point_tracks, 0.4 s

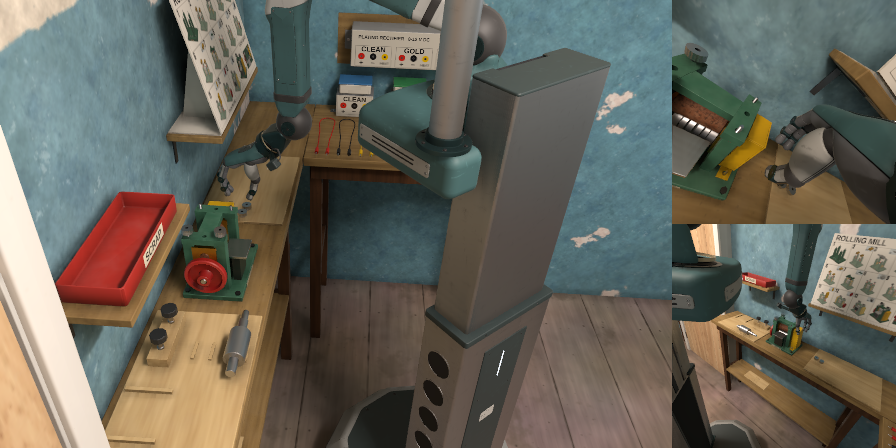R -227 -75 1360, -13 79 60, -95 -27 16, 36, tips 15 21 124, 24 72 125, 6 72 125. Base. Camera 890, 2 -81 -58
0: (239.6, 146.4, 1.288)
1: (249.2, 194.1, 1.356)
2: (227.3, 187.8, 1.365)
3: (0.015, 0.021, 0.124)
4: (0.024, 0.072, 0.125)
5: (0.006, 0.072, 0.125)
base: (0.000, 0.000, 0.000)

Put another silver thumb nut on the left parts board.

0: (232.1, 150.9, 1.217)
1: (242.5, 203.3, 1.275)
2: (218.5, 197.8, 1.282)
3: (0.015, 0.022, 0.124)
